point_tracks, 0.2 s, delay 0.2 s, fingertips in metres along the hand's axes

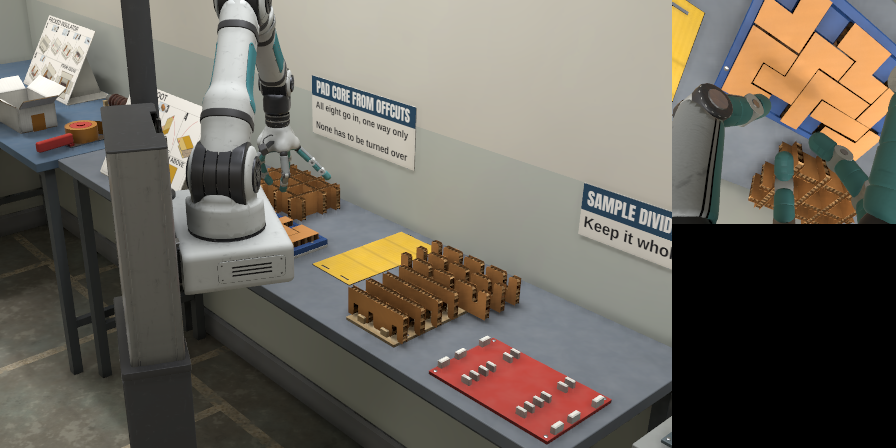R -140 -104 2205, 1 91 41, -32 -38 87, 46, tips 0 -31 147, 113 -37 129, 18 25 146, -18 25 147, -113 -36 129. Base. Camera 976, 0 -91 -41
0: (277.1, 134.9, 2.156)
1: (282.2, 185.7, 2.176)
2: (275.1, 176.5, 2.233)
3 thumb: (0.000, -0.031, 0.147)
4 index: (0.113, -0.037, 0.129)
5 middle: (0.018, 0.025, 0.146)
6 ring: (-0.018, 0.025, 0.147)
7 little: (-0.113, -0.036, 0.129)
base: (0.000, 0.000, 0.000)

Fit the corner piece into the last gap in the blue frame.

done
